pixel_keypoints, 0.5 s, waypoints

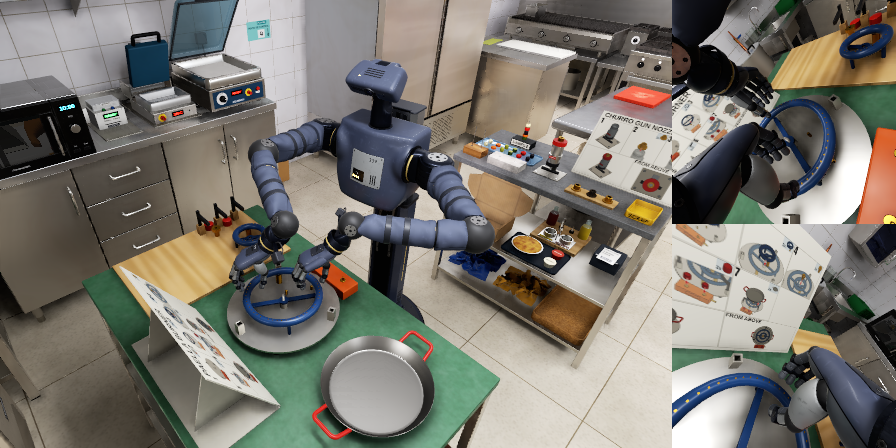R -237 173 1187, -1 81 59, -99 5 -9, 38, tips 15 20 124, 21 74 125, 4 73 125, -13 74 122, -28 75 110. L -67 158 1207, -2 82 58, 100 -4 9, 38, tips 15 -20 124, 21 -73 126, 4 -73 126, -12 -74 121, -27 -76 109. Base. Camera 1819, 2 -81 -59

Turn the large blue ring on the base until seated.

R407565474422608485403620467t500500500i500500500m500500500r500499500l500500500 L476524539487565547468577528t500500500i500500500m500500500r500501500l500500500 B500500500
